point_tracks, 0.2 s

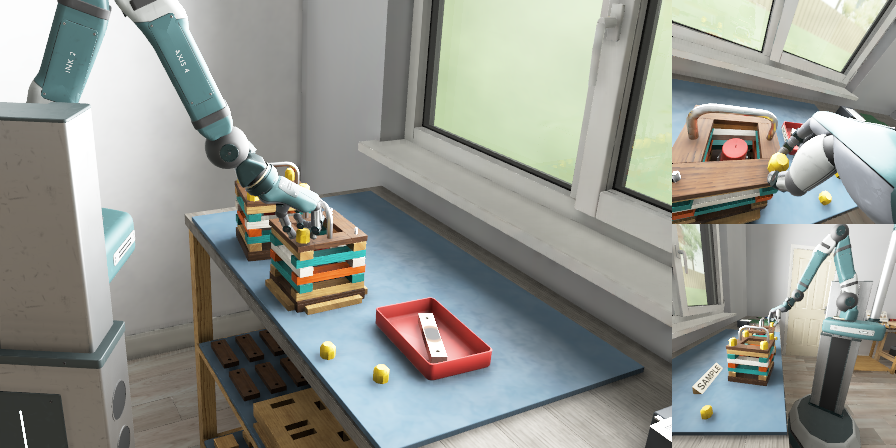R -64 17 1360, 6 75 66, 99 5 -15, 13, tips 13 27 124, 15 66 125, 7 43 71. Base. Camera 714, 3 -92 -38
0: (296.1, 182.8, 1.281)
1: (293.6, 231.3, 1.362)
2: (310.4, 232.2, 1.358)
3: (0.013, 0.027, 0.124)
4: (0.015, 0.066, 0.125)
5: (0.007, 0.043, 0.071)
base: (0.000, 0.000, 0.000)

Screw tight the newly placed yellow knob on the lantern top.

0: (300.8, 173.5, 1.305)
1: (293.3, 231.6, 1.358)
2: (311.4, 230.1, 1.363)
3: (0.014, 0.026, 0.124)
